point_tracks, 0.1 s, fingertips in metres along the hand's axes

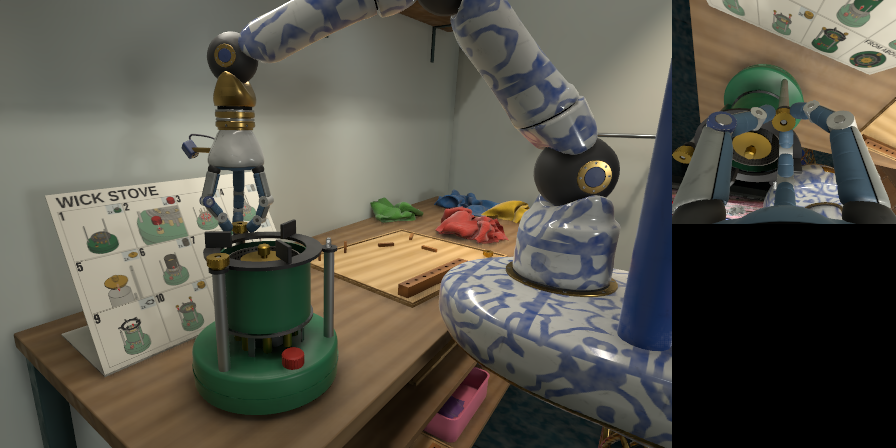R -159 -2 680, -2 97 24, 77 -14 62, 24, tips 0 -20 146, 18 6 146, -16 13 146. Base. Camera 394, 1 -97 -25
0: (235.4, 147.2, 0.651)
1: (225.7, 223.4, 0.666)
2: (250.3, 219.7, 0.693)
3 thumb: (0.000, -0.020, 0.146)
4 index: (0.018, 0.006, 0.146)
5 middle: (-0.016, 0.013, 0.146)
base: (0.000, 0.000, 0.000)

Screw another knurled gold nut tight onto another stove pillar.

0: (234.9, 140.9, 0.648)
1: (224.7, 217.6, 0.663)
2: (250.4, 214.0, 0.691)
3 thumb: (0.000, -0.021, 0.145)
4 index: (0.018, 0.007, 0.145)
5 middle: (-0.017, 0.013, 0.145)
